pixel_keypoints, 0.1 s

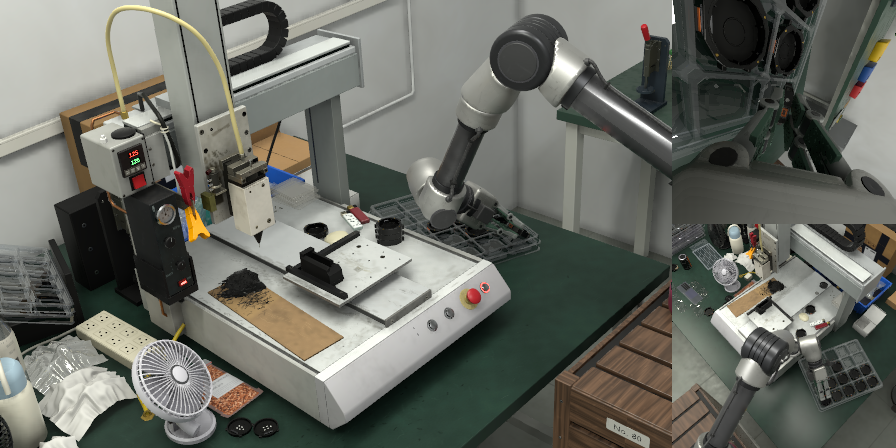R 376 1 1920, 76 35 55, 52 -83 -19, 12. Camera 1043, -9 -87 -49

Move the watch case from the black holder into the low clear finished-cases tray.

R633470500667506499673493501
